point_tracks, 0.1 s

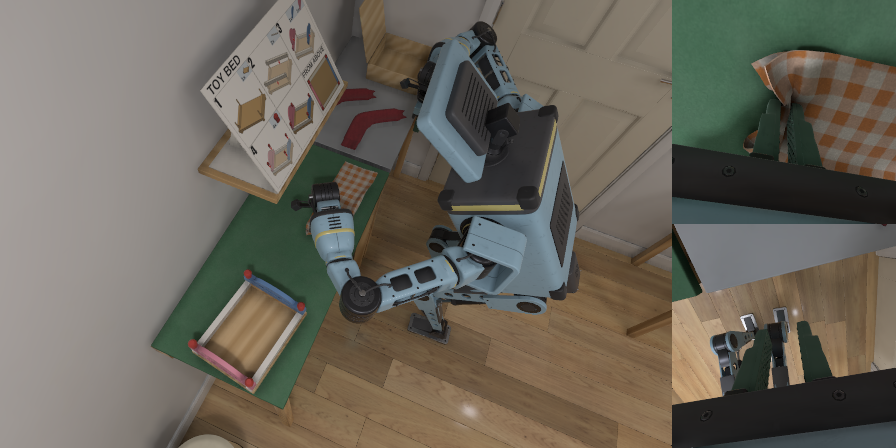R 280 -338 1438, -6 50 86, 39 -78 48, 26. L -43 25 1338, -7 50 86, 38 -79 49, 9. Base. Camera 1965, 6 -50 -86
0: (425.8, 97.4, 1.334)
1: (415.1, 128.6, 1.427)
2: (419.2, 119.5, 1.449)
10: (323.1, 211.1, 1.235)
11: (323.3, 227.4, 1.345)
12: (319.7, 234.6, 1.331)
base: (0.000, 0.000, 0.000)

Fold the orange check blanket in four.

10: (323.1, 211.2, 1.238)
11: (323.3, 227.9, 1.348)
12: (320.1, 234.2, 1.336)
